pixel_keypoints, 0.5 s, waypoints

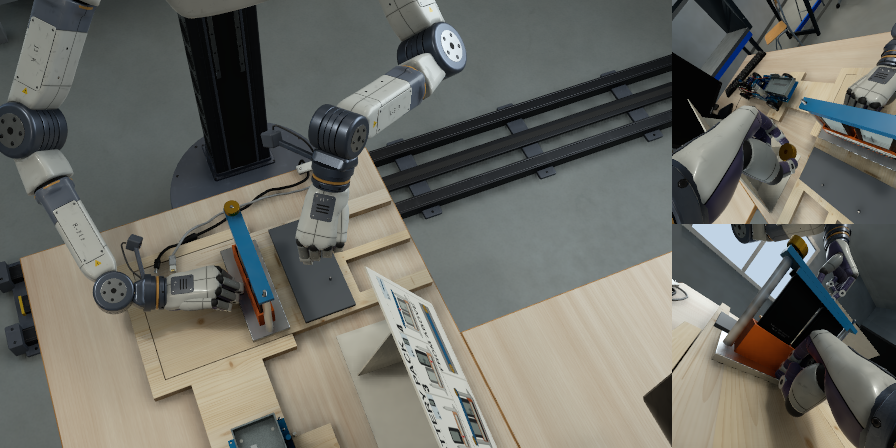R -182 127 1419, 64 32 70, 76 -40 -51, 0, tips 21 44 80, 17 48 124, 6 44 74, -10 40 66, -23 39 60. L -39 42 1271, -3 49 87, 22 -85 48, 11, tips 15 -27 124, 15 -63 125, 6 -45 63, -10 -43 56, -22 -42 50. Camera 1340, 2 -49 -87

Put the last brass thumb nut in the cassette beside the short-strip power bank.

R353578507398606507405602507t500500500i503485493m500500500r500500500l500500500 L425534461431578462427595466t502479494i503518493m500500500r500501500l501502501
